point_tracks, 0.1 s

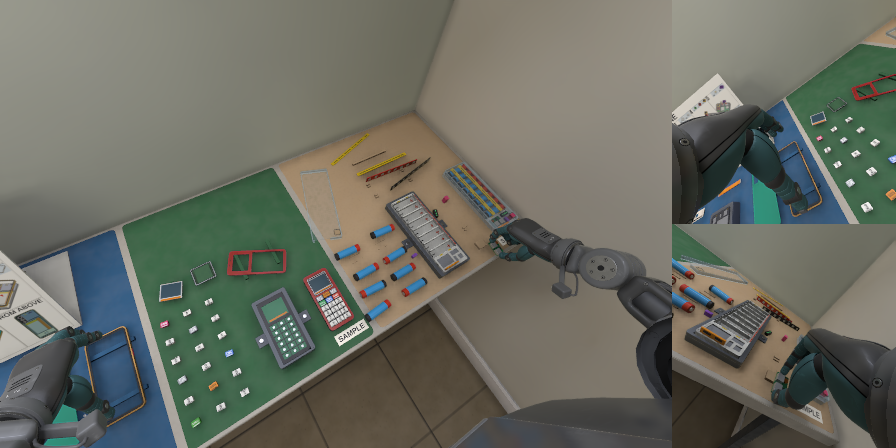R 396 55 727, -15 31 94, -44 -87 22, 15, tips 15 25 125, 15 67 126, 7 43 68, -10 41 61. L -353 222 444, -7 49 87, 51 77 -39, 96, tips 15 12 123, 21 -106 124, 4 -106 125, -13 -107 122. Base. Camera 1499, 7 -49 -87
0: (536.4, 231.8, 0.615)
1: (501.8, 252.1, 0.723)
2: (493.8, 239.2, 0.731)
3: (0.015, 0.025, 0.125)
4: (0.015, 0.067, 0.126)
5: (0.007, 0.043, 0.068)
6: (-0.010, 0.041, 0.061)
10: (32.0, 366.6, 0.340)
11: (105.5, 412.0, 0.421)
12: (89.8, 336.7, 0.467)
13: (0.015, 0.012, 0.123)
14: (0.021, -0.106, 0.124)
15: (0.004, -0.106, 0.125)
16: (-0.013, -0.107, 0.122)
base: (0.000, 0.000, 0.000)

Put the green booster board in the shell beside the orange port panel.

0: (532.8, 226.4, 0.600)
1: (496.1, 247.5, 0.708)
2: (489.4, 241.3, 0.711)
3: (0.016, 0.031, 0.124)
4: (0.016, 0.061, 0.124)
5: (0.006, 0.043, 0.068)
10: (31.6, 366.5, 0.340)
11: (105.0, 412.0, 0.421)
12: (89.4, 336.6, 0.467)
